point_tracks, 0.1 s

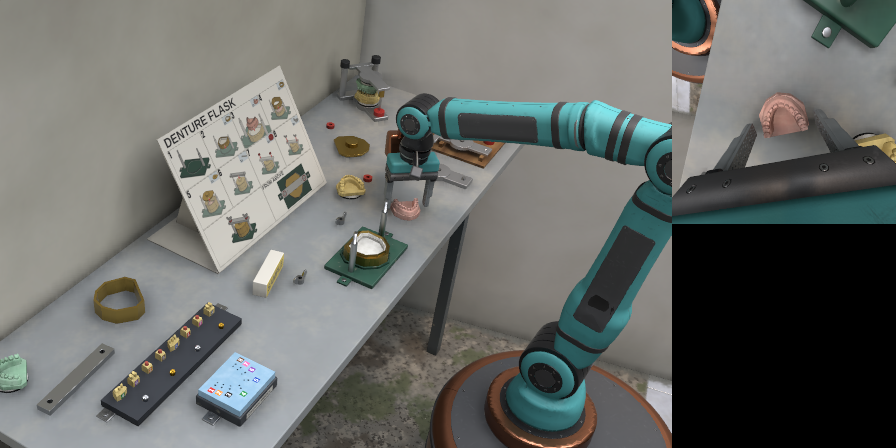R 163 -52 1971, -8 80 60, -98 5 -20, 81. Camera 1142, 8 -80 -59
0: (412.8, 156.4, 1.899)
1: (426.7, 199.4, 1.981)
2: (384.5, 201.3, 1.961)

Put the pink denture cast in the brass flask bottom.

0: (412.9, 156.6, 1.899)
1: (418.6, 199.9, 1.977)
2: (393.1, 201.0, 1.964)
